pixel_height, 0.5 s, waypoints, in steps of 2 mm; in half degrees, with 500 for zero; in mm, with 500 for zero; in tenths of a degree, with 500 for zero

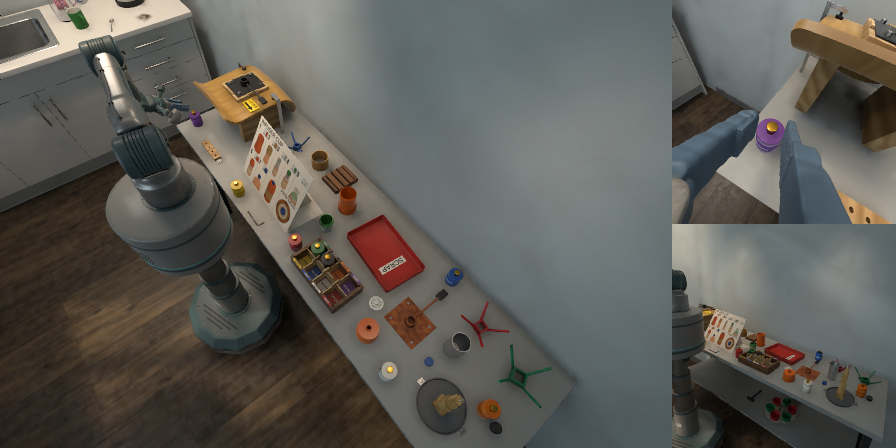R -716 1133 1363, 46 62 64, 81 0 -58, 33. Base. Camera 2090, 2 85 53, 100 -2 0

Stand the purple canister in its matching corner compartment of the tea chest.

R186107474501495500500 B500500500
